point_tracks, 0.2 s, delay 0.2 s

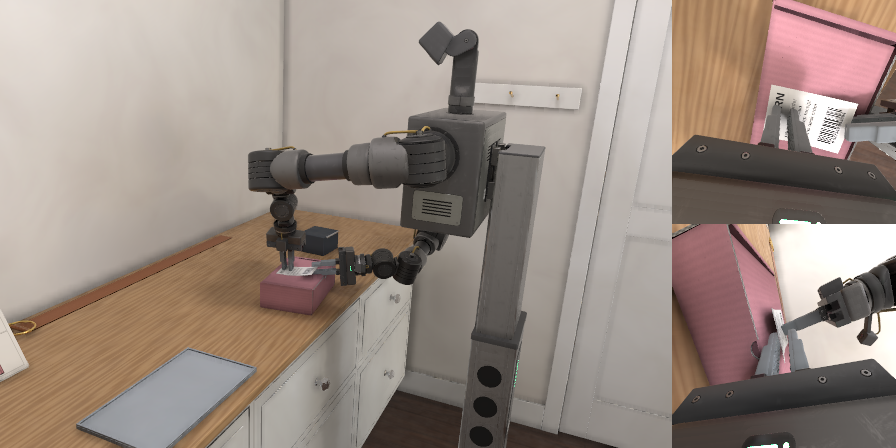R -62 135 1693, -100 7 -2, -6 -96 -26, 13. L -150 130 1711, 1 88 47, 96 12 -24, 11. Base. Camera 708, 4 -96 -28
0: (353.7, 264.5, 1.695)
1: (315.1, 272.2, 1.697)
2: (314.4, 261.9, 1.689)
10: (284.7, 231.0, 1.654)
11: (291.5, 265.5, 1.707)
12: (282.0, 264.2, 1.715)
base: (0.000, 0.000, 0.000)

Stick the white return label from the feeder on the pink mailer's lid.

0: (373.1, 264.1, 1.678)
1: (334.1, 272.0, 1.680)
2: (333.5, 261.6, 1.672)
10: (285.9, 229.6, 1.652)
11: (295.3, 264.6, 1.703)
12: (280.6, 262.5, 1.715)
